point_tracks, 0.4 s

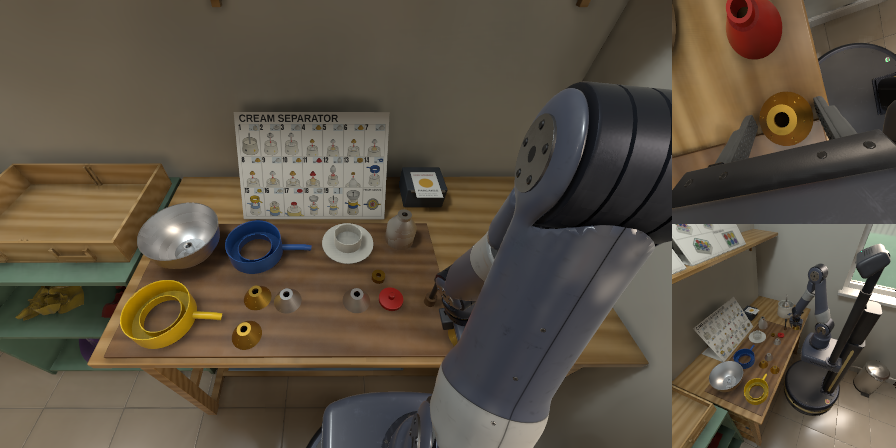R 282 243 675, 31 64 70, -1 74 -67, 74. Base. Head 0 48. Camera 680, 0 -67 -74
0: (462.9, 309.8, 0.591)
1: (458.3, 314.2, 0.706)
2: (470.2, 356.3, 0.643)
base: (0.000, 0.000, 0.000)
head: (0.003, 0.837)

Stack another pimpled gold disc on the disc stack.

0: (462.9, 309.6, 0.591)
1: (459.0, 316.2, 0.703)
2: (469.4, 353.3, 0.647)
head: (0.004, 0.837)
